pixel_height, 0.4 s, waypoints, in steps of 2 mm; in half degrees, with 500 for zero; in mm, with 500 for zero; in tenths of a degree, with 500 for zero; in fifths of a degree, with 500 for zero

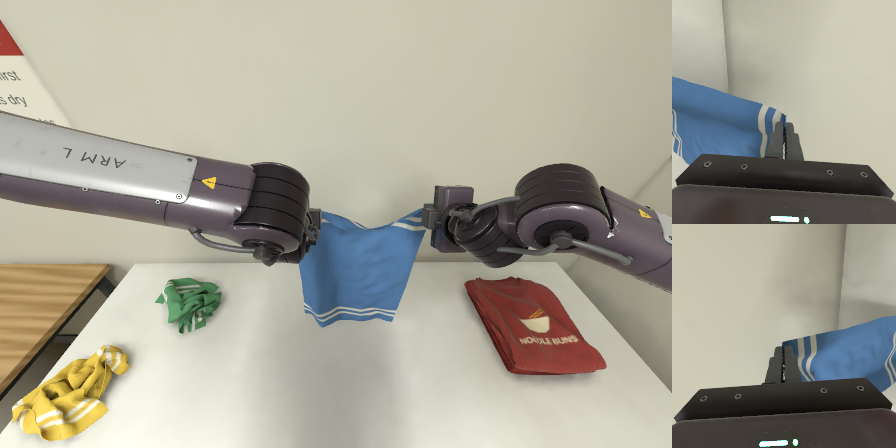R 198 319 423, -1 47 88, 1 88 -47, 2. L -71 320 422, 0 47 88, 0 -88 47, 2. Base. Head 0 40. Camera 1664, 0 65 76, 100 0 0

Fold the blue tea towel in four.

R430209672500500500498 L302209672500500500498 B500500500 E500506
